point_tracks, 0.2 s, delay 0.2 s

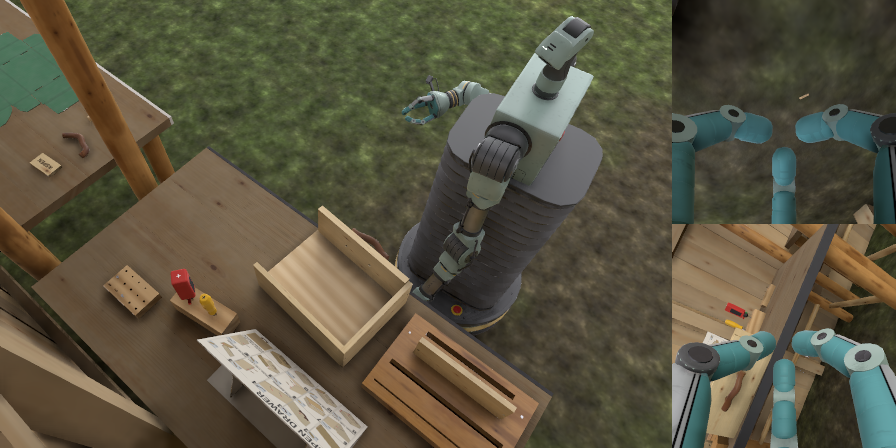R 252 -388 1680, -94 33 -11, 7 49 87, 16, tips 0 -16 147, 14 8 147, -13 8 147. L 274 430 1837, 1 64 77, 44 69 -58, 20, tips 0 18 132, 15 -9 132, -15 -9 132. Base. Camera 2141, 2 -52 -86
0: (437.9, 102.2, 1.693)
1: (407.0, 108.9, 1.664)
2: (406.4, 115.9, 1.696)
3: (0.000, -0.016, 0.147)
4: (0.014, 0.008, 0.147)
5: (-0.013, 0.008, 0.147)
10: (410.0, 319.8, 1.745)
11: (409.1, 339.2, 1.825)
12: (403.7, 330.7, 1.848)
13: (0.000, 0.018, 0.132)
14: (0.015, -0.009, 0.132)
15: (-0.015, -0.009, 0.132)
base: (0.000, 0.000, 0.000)

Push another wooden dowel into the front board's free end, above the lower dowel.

0: (437.8, 102.2, 1.693)
1: (406.9, 108.9, 1.664)
2: (406.3, 116.0, 1.696)
5: (-0.014, 0.008, 0.147)
10: (409.9, 319.8, 1.745)
11: (409.0, 339.3, 1.825)
12: (403.6, 330.7, 1.849)
13: (0.000, 0.018, 0.133)
14: (0.016, -0.009, 0.132)
15: (-0.016, -0.009, 0.132)
base: (-0.028, 0.013, -0.086)
